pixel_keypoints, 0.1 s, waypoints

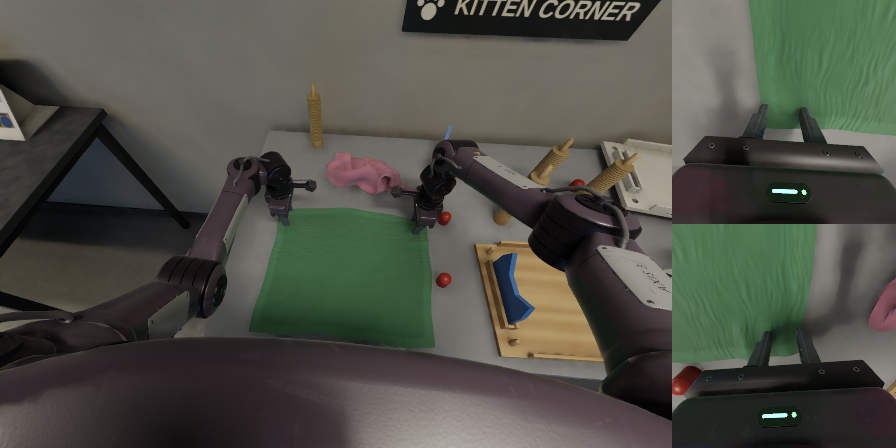R 244 2 834, 0 52 85, 9 -85 52, 36. L -152 -28 853, 0 52 86, -9 85 -52, 45. Base. Camera 728, 0 -52 -85

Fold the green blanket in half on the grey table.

R589466502579510504578492498 L444452502449497504453475499 B501499500
